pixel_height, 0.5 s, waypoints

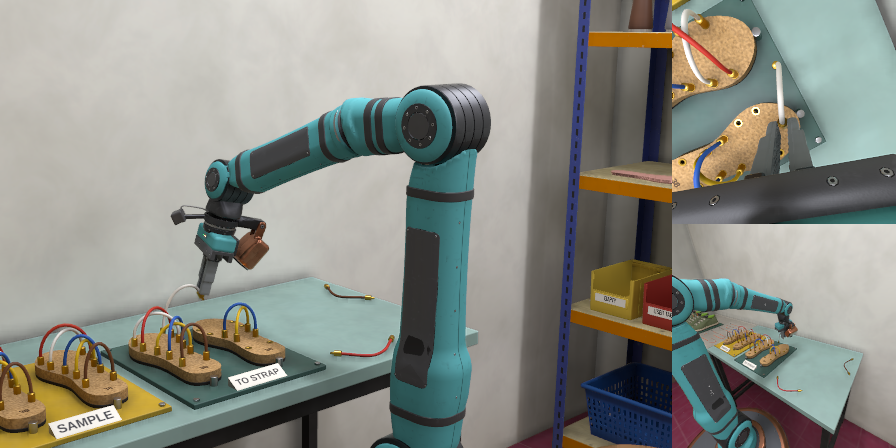R -265 516 1778, -26 97 -3, -42 -8 91, 10. Camera 627, 0 21 98, 100 -1 0

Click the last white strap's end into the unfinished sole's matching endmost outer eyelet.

R235303072490500531490
